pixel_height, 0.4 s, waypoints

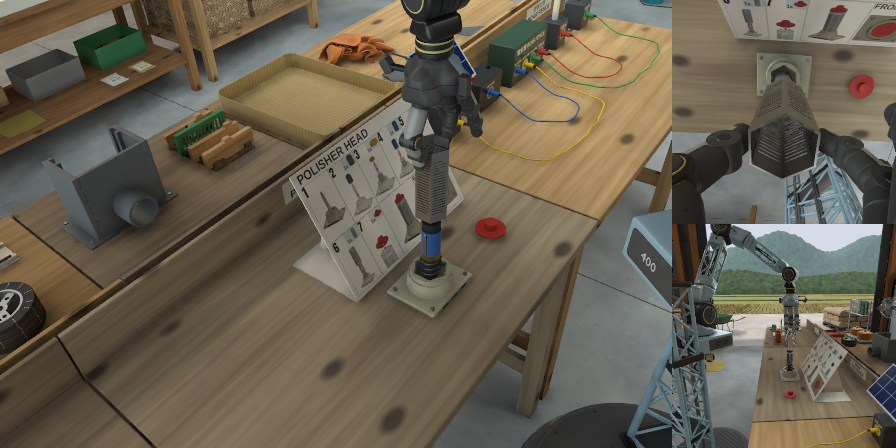R 119 578 874, 0 100 0, 65 0 76, 51, tips 0 -39 176, 30 98 176, 0 36 178, -30 98 176. Base. Camera 927, -6 64 76, 100 9 0

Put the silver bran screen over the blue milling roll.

R432195242500500500485t500525493i500500500m500463487r500500500 B500500500
